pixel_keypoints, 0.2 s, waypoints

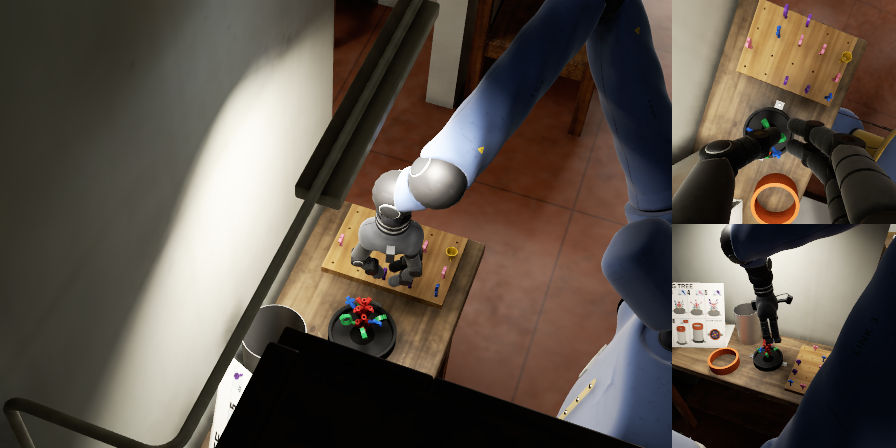R 93 86 1864, -2 51 86, 100 7 -2, 7, tips 0 -15 176, 15 14 178, -15 14 178. Camera 1655, 2 -63 -78

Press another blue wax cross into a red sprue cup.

R553490519542549513553552512t500500500i500500500m500500500
